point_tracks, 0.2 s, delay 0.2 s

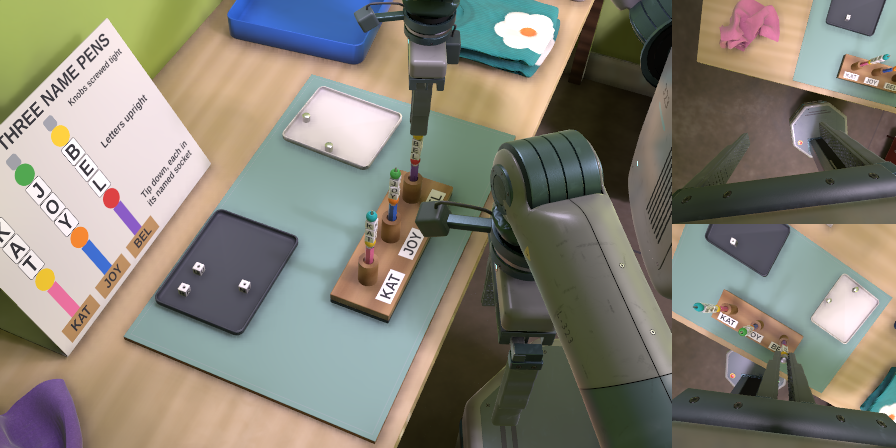R 123 -151 1295, 0 64 77, 4 -77 64, 13. L 166 131 887, 0 64 77, 3 -77 64, 128. Base. Camera 1098, 0 -64 -77
0: (424.0, 57.3, 1.202)
1: (418.1, 128.7, 1.284)
2: (417.5, 113.1, 1.305)
10: (517.3, 282.5, 0.795)
11: (492.7, 292.0, 0.934)
12: (505.3, 418.4, 0.840)
base: (0.000, 0.000, 0.000)

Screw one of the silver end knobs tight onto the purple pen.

0: (423.6, 57.8, 1.203)
1: (408.7, 124.3, 1.291)
2: (426.8, 118.5, 1.299)
10: (517.1, 282.4, 0.795)
11: (492.6, 291.9, 0.935)
12: (505.2, 418.3, 0.840)
